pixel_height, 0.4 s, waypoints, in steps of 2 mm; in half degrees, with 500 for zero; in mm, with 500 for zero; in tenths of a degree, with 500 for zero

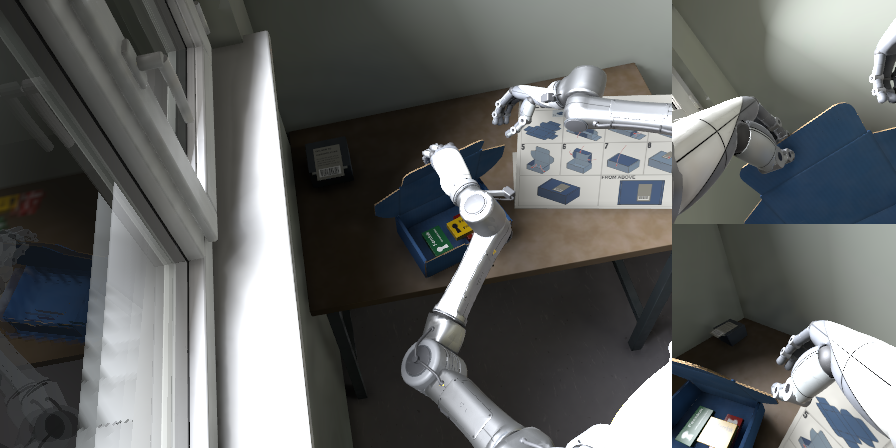R 213 1326 1138, -53 82 -23, -40 0 92, 30, tips 15 28 134, 25 74 135, 7 74 135, -11 74 132. L 48 1287 1015, -27 74 62, 29 67 -68, 0, tips 17 -42 133, 24 -57 135, 7 -56 136, -12 -57 132. Base. Camera 2373, -13 82 55, 99 15 0

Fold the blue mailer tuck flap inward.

R503125523500500500499t500500500i500500500m500500500r500500500 L441171530530499513500t501482493i498509496m499508496r500504498 B500500500
